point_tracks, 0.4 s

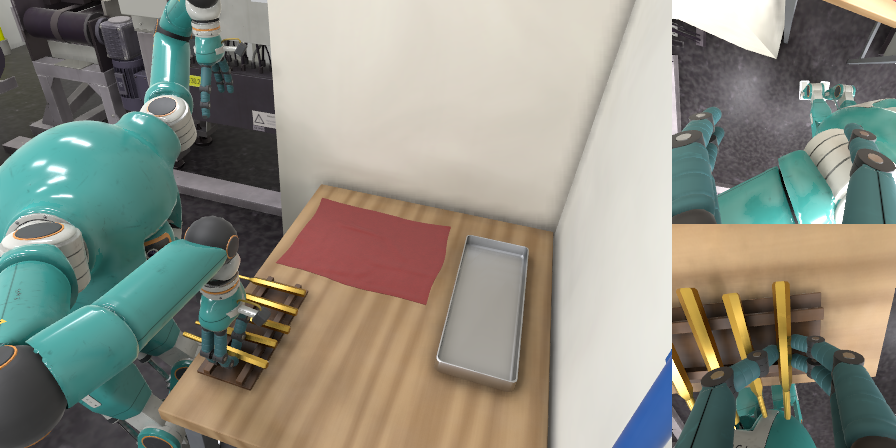R -175 212 840, -1 80 60, -39 55 -74, 8, tips 0 -13 144, 12 13 146, -12 13 145. L -279 -292 1167, -1 80 60, -12 59 -80, 126, tips 0 75 145, 12 -74 147, -12 -74 147. Base. Camera 1583, 1 -80 -60
0: (221.4, 298.7, 0.768)
1: (235.3, 343.4, 0.850)
2: (226.1, 355.9, 0.829)
3: (0.000, -0.013, 0.144)
4: (0.012, 0.013, 0.146)
5: (-0.012, 0.013, 0.145)
10: (208.1, 45.3, 1.096)
11: (205.0, 110.5, 1.109)
12: (224.7, 86.0, 1.225)
13: (0.000, 0.075, 0.145)
14: (0.012, -0.074, 0.147)
15: (-0.012, -0.074, 0.147)
base: (0.000, 0.000, 0.000)

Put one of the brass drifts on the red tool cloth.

0: (220.4, 295.6, 0.765)
1: (233.1, 342.4, 0.844)
2: (226.6, 351.2, 0.830)
3: (0.000, 0.009, 0.133)
4: (0.012, -0.004, 0.139)
5: (-0.012, -0.005, 0.139)
10: (208.0, 45.3, 1.096)
11: (204.9, 110.4, 1.109)
12: (224.6, 85.9, 1.226)
